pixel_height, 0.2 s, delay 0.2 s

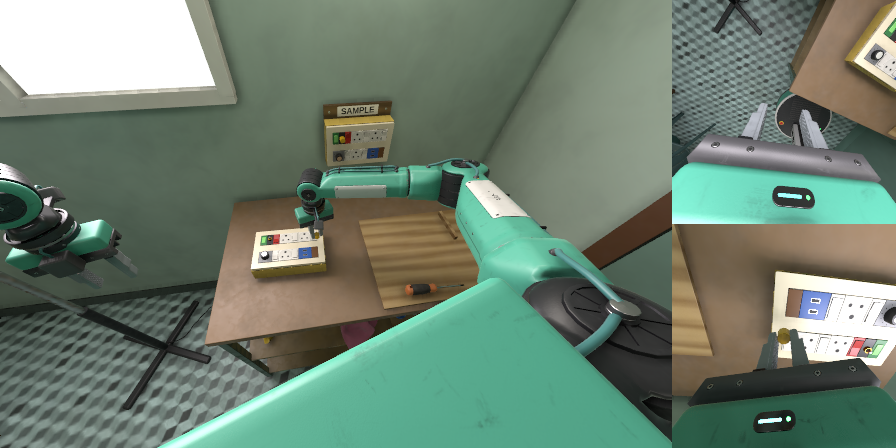R -65 598 481, 0 100 0, -92 0 -39, 18. L -433 397 211, 0 100 -1, 92 1 40, 48. Base. Head -24 49. Camera 713, 0 75 66, 100 0 0

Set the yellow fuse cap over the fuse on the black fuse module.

R286231116500470500494 L112275316500500500500 B500500500 E501500
